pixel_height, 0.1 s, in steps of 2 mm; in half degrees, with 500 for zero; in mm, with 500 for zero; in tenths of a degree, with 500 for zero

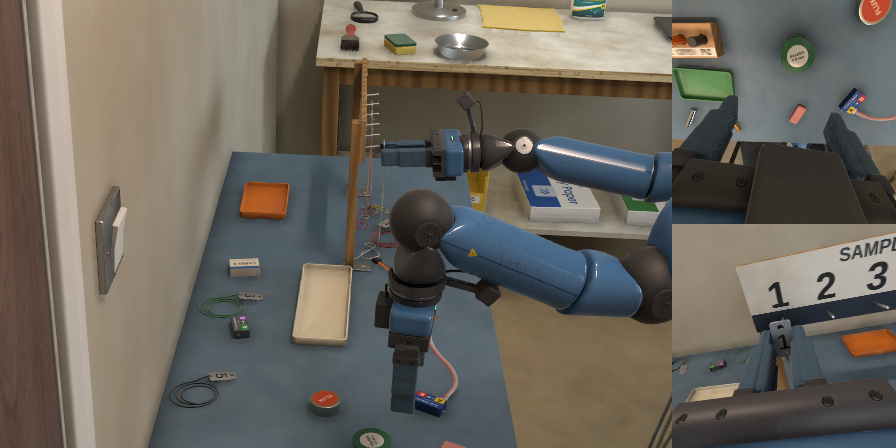R 116 728 1691, -100 7 2, 2 0 100, 20. L 122 796 1138, 0 100 0, 18 0 98, 94. Base. Camera 1737, 2 45 89, 100 -4 0

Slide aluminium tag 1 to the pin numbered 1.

R385154504500500500492 L407378470 B500500500
